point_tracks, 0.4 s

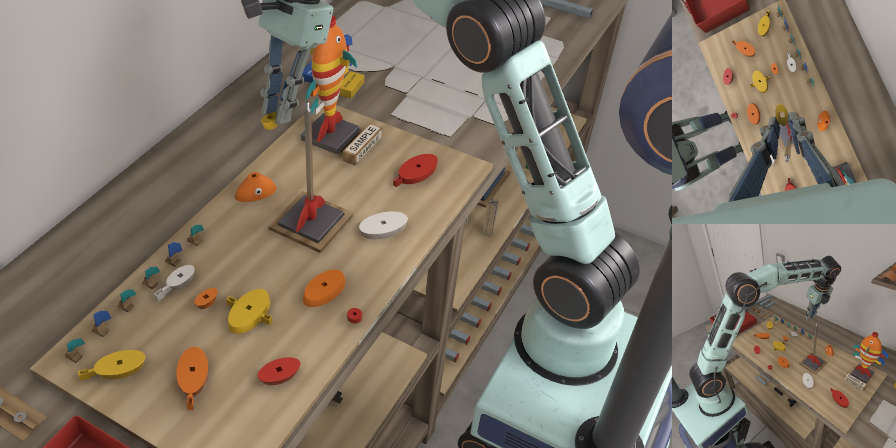R -94 -188 1351, -21 84 49, -75 -46 47, 19. Base. Camera 1121, 0 -71 -70
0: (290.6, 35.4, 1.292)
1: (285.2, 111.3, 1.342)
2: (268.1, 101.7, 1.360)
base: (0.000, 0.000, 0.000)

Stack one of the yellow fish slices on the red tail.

0: (320.7, 7.0, 1.313)
1: (317.0, 82.6, 1.363)
2: (300.1, 76.2, 1.376)
